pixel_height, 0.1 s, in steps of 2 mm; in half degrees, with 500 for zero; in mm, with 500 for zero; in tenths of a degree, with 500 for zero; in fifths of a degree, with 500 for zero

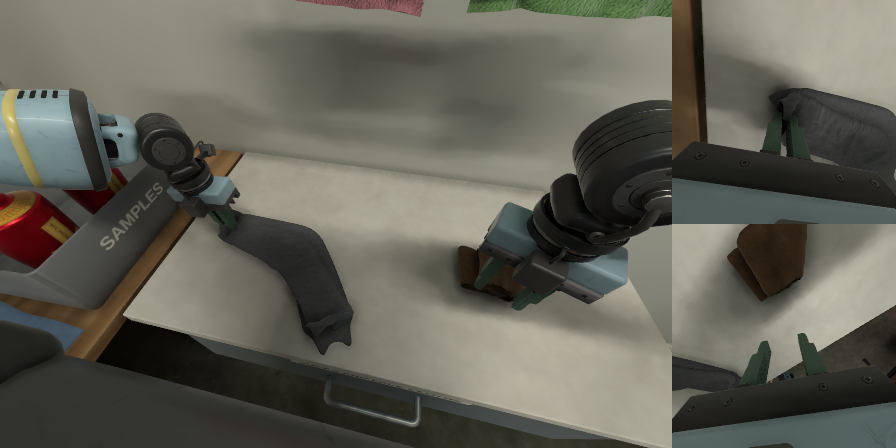R 226 324 154, 0 100 0, 80 0 -60, 39. L -233 424 355, 15 99 4, 96 -14 -23, 8. Base. Head 12 50. Camera 1219, 0 77 64, 100 0 0

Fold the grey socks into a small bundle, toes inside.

R500289448 L229224396500500500499 B500500500 E501500
